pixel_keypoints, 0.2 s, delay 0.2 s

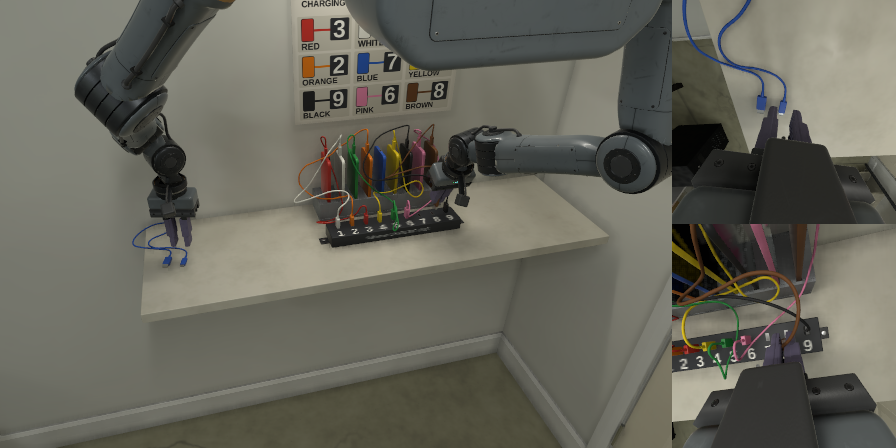R 251 -69 1263, -15 45 88, 96 -14 23, 7. L -350 34 1150, -1 83 56, 100 0 2, 20. Base. Camera 1514, 1 -83 -56

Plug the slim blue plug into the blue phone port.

R616424507596463508603461506 L335465497353532497336532497 B500500500
